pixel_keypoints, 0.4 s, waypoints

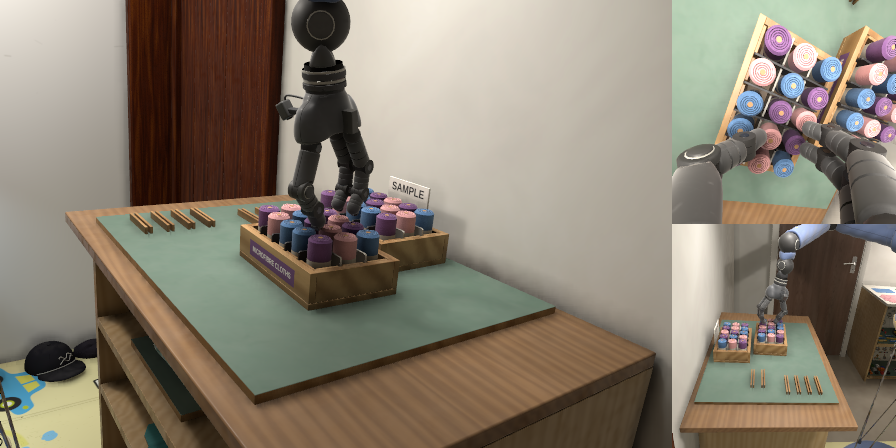R -6 -25 847, 5 90 43, 62 -37 69, 44, tips 0 -34 176, 15 33 178, -15 32 178. Base. Camera 339, 8 -96 -28

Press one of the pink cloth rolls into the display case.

R489357499t500500500i500500500m500500499 B500500500
